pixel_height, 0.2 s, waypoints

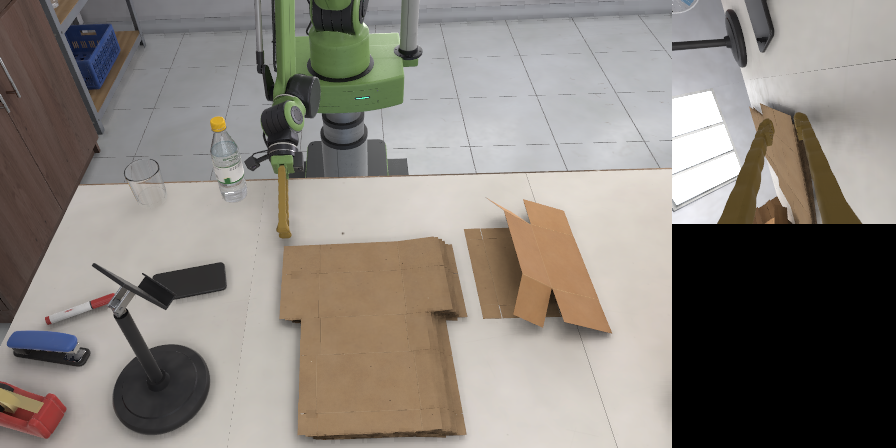R -154 874 834, 2 46 -89, -1 89 45, 30. Camera 917, -3 72 69, 100 5 0

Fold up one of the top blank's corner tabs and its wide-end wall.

R283228042
